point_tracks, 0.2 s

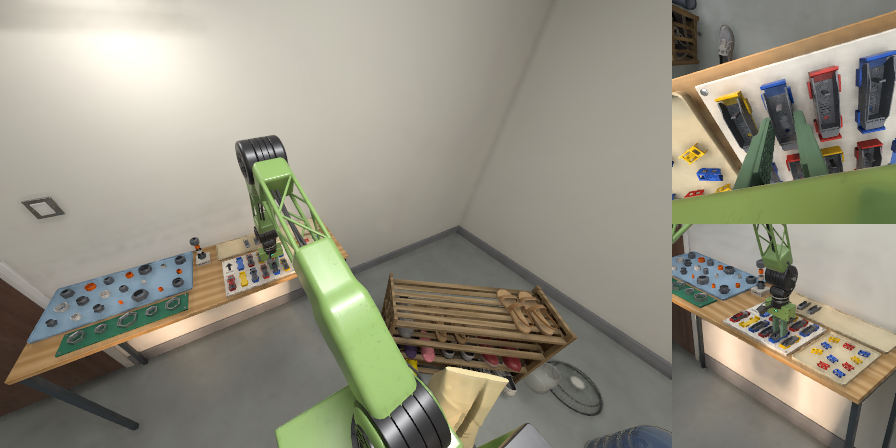R -325 228 1189, 0 79 61, -89 28 -35, 25. Base. Camera 930, 0 -79 -61
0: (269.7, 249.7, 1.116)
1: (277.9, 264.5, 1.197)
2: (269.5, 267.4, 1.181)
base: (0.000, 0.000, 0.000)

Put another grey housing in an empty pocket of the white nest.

0: (270.2, 250.6, 1.121)
1: (278.0, 265.4, 1.202)
2: (270.4, 268.1, 1.187)
